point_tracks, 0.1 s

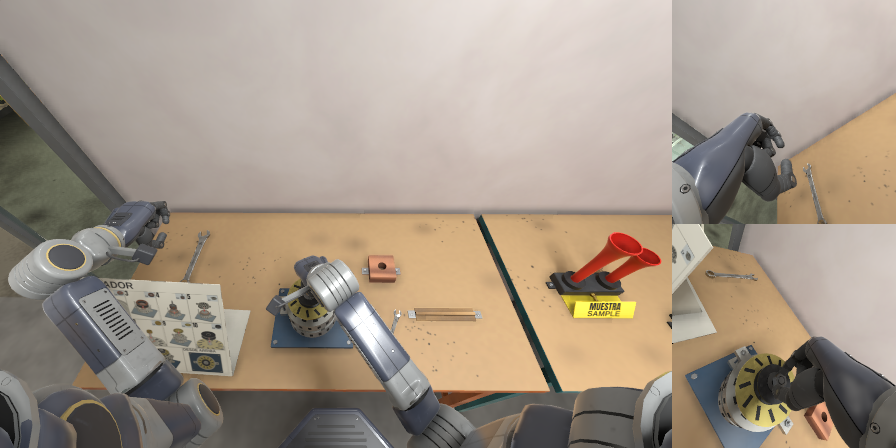R -68 164 674, 0 65 76, -44 -68 58, 6, tips 15 32 124, 16 62 125, 7 45 63, -10 43 56, -22 42 51. L -389 13 613, 0 28 96, 0 96 -28, 9, tips 17 -30 106, 18 -64 108, 7 -44 74, -10 -40 66, -21 -39 60. Base. Head 0 50. Camera 810, 0 -64 -77
0: (303.8, 263.0, 0.583)
1: (310.1, 292.7, 0.667)
2: (306.1, 284.1, 0.682)
3: (0.015, 0.032, 0.124)
4: (0.016, 0.062, 0.125)
5: (0.007, 0.045, 0.063)
6: (-0.010, 0.043, 0.056)
7: (-0.022, 0.042, 0.051)
10: (125.7, 212.0, 0.498)
11: (164.0, 234.8, 0.609)
12: (166.3, 222.4, 0.617)
13: (0.017, -0.030, 0.106)
14: (0.018, -0.064, 0.108)
15: (0.007, -0.044, 0.074)
16: (-0.010, -0.040, 0.066)
17: (-0.021, -0.039, 0.060)
base: (0.000, 0.000, 0.000)
head: (0.001, 0.871)

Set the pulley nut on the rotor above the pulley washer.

0: (303.7, 262.9, 0.582)
1: (307.8, 291.6, 0.668)
2: (308.4, 284.3, 0.681)
3: (0.018, 0.058, 0.114)
4: (0.019, 0.038, 0.115)
6: (-0.010, 0.043, 0.057)
7: (-0.021, 0.042, 0.051)
10: (125.4, 211.9, 0.498)
11: (163.8, 234.8, 0.609)
12: (166.1, 222.4, 0.618)
17: (-0.021, -0.040, 0.060)
